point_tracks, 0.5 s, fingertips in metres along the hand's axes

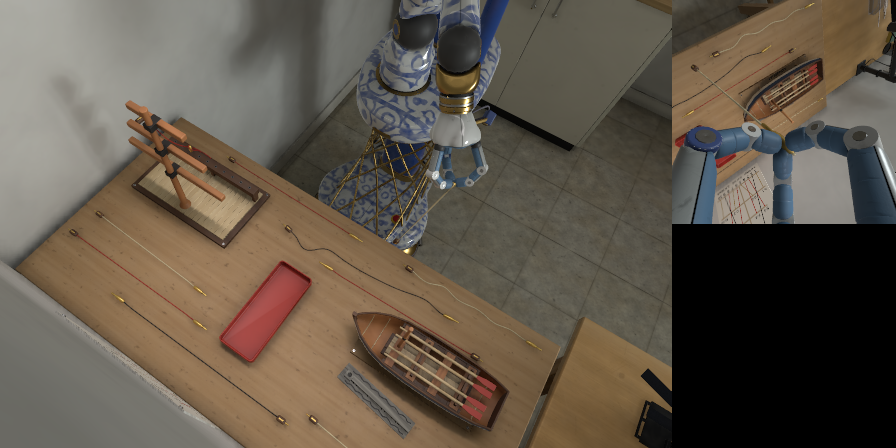R 224 -73 914, 7 88 48, 7 47 -88, 6, tips 0 -11 130, 11 4 131, -10 4 131. Base. Camera 1152, 6 -47 -88
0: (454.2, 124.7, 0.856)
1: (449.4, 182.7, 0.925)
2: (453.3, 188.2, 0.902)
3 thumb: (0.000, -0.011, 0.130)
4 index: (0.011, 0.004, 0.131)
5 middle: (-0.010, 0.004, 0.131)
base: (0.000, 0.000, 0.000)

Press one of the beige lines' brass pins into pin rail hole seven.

0: (454.8, 125.1, 0.856)
1: (450.4, 183.7, 0.922)
2: (453.4, 187.9, 0.905)
3 thumb: (0.000, -0.012, 0.130)
4 index: (0.006, 0.002, 0.128)
5 middle: (-0.004, 0.003, 0.128)
base: (0.000, -0.034, 0.000)
